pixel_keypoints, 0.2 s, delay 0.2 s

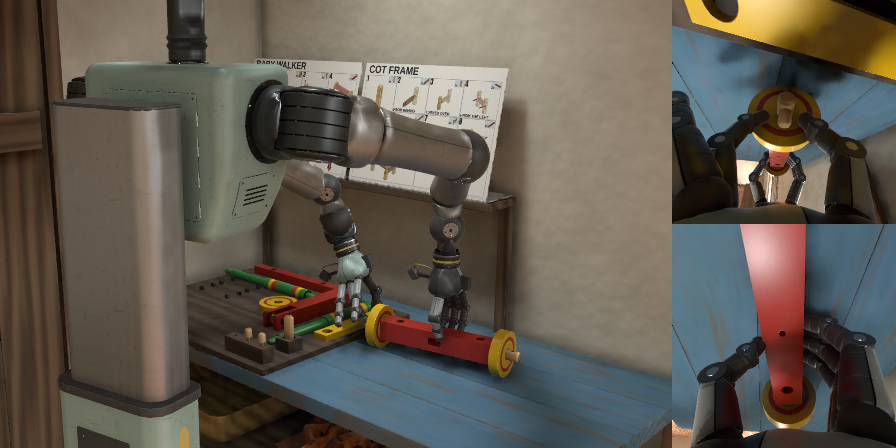R 242 234 1877, 1 98 21, 55 -18 81, 39, tips 0 -30 145, 23 27 146, 0 27 146, -23 27 146. L 81 207 1980, 35 94 -3, 55 -18 82, 32, tips 0 26 145, 23 -100 132, 0 -24 147, -23 -101 131. Base. Camera 731, 0 -97 -23

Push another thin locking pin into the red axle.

R608577500602659503611651497t500525491i500487497m500487496r500487497 L515554499538622498528629501t500500500i500498498m500500500r500498497 B500500500
